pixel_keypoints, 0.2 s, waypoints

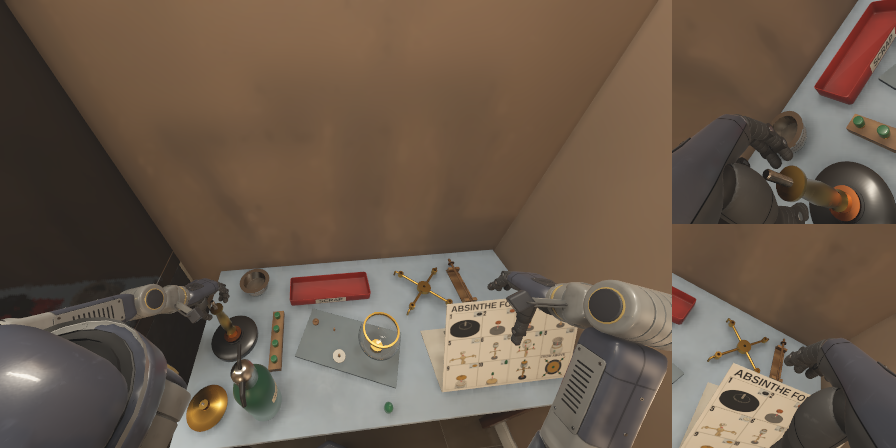R 352 181 517, 0 73 68, 11 -67 73, 96, tips 15 -12 123, 21 106 124, 4 106 125, -13 107 122, -28 104 102. L -358 248 739, 0 73 68, -35 64 -68, 45, tips 16 -17 125, 23 -76 125, 6 -77 125, -10 -40 66, -22 -39 59. Base. Head 18 43. Camera 907, 0 -73 -68

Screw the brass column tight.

R698577501i500500500r500500500 L365588501373634505386610496t499497500i500502500m500503500r500500500l500500500 B500500500
